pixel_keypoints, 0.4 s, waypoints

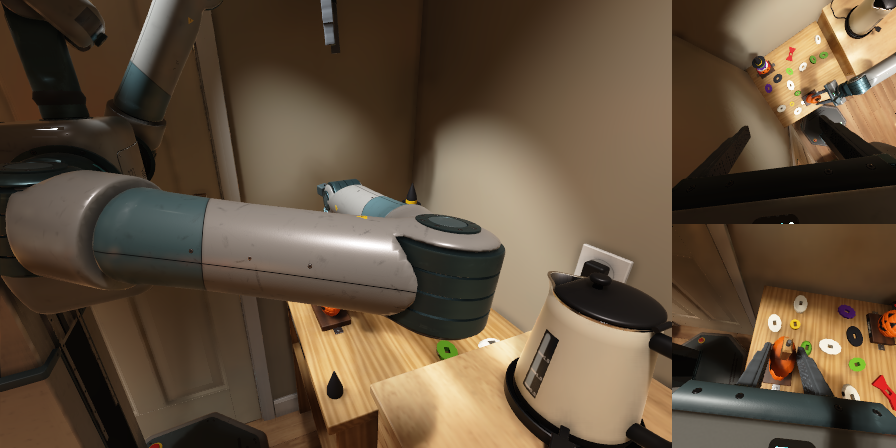R -23 97 813, -15 57 80, 94 -15 29, 47. L -8 -471 793, 10 92 37, -9 38 -92, 128. Base. Camera 577, -3 -92 -38

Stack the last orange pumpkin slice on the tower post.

R498557538482590536502584532 L491151500493224500499238500 B500500500
